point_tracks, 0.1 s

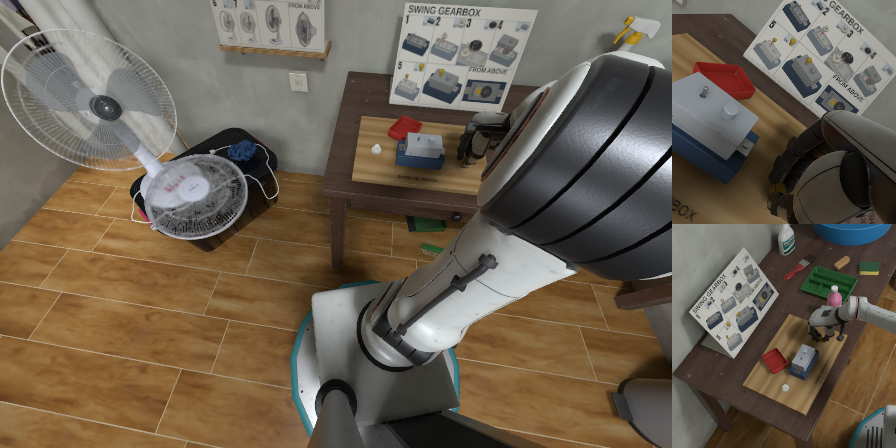R 393 -195 730, 3 49 87, 14 -87 48, 8, tips 22 53 176, 35 81 177, 10 82 178, -15 61 79, -31 59 72. Camera 1307, 0 -51 -86
0: (486.2, 124.6, 0.625)
1: (466.2, 161.6, 0.723)
2: (465.1, 154.8, 0.736)
3: (0.022, 0.053, 0.176)
4: (0.035, 0.081, 0.177)
5: (0.010, 0.082, 0.178)
6: (-0.015, 0.061, 0.079)
7: (-0.031, 0.059, 0.072)

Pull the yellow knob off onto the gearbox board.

0: (485.4, 126.1, 0.628)
1: (465.5, 161.7, 0.728)
2: (464.8, 156.8, 0.738)
3: (0.025, 0.089, 0.160)
4: (0.030, 0.064, 0.170)
5: (0.008, 0.063, 0.169)
7: (-0.030, 0.059, 0.073)
